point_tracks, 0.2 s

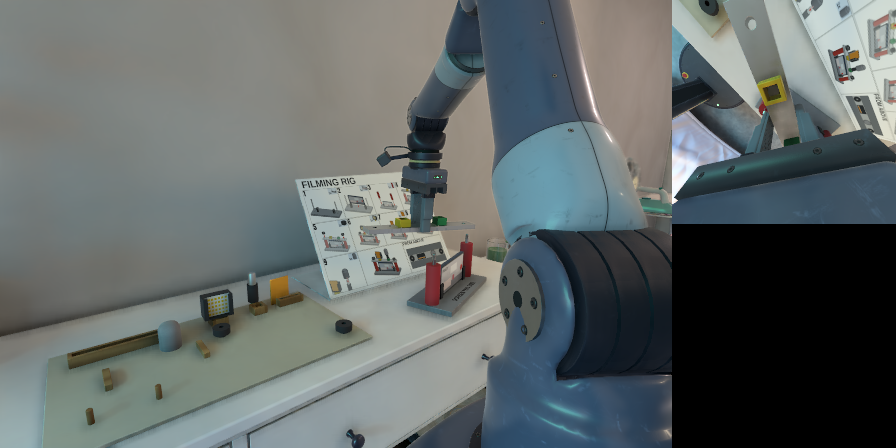R 180 1 795, -2 97 23, -27 -22 94, 33. Base. Camera 1263, -1 -98 -21
0: (423.1, 166.7, 0.768)
1: (425.4, 226.1, 0.770)
2: (413.3, 220.5, 0.820)
base: (0.000, 0.000, 0.000)

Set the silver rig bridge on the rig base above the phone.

0: (433.0, 164.8, 0.779)
1: (435.2, 222.7, 0.788)
2: (422.4, 218.5, 0.826)
